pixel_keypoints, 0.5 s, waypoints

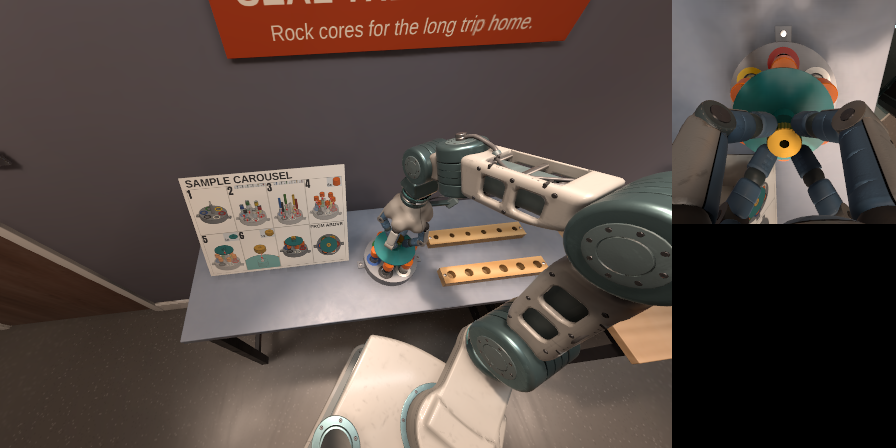R 167 37 670, 0 57 82, -62 64 -45, 26, tips 0 -22 156, 22 0 157, 0 23 156, -22 0 157. Base. Head 31 55. Camera 715, 0 -57 -82

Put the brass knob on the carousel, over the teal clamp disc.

R571479507563514501558526512t500511495i480500490m500482490r520500490 E498500
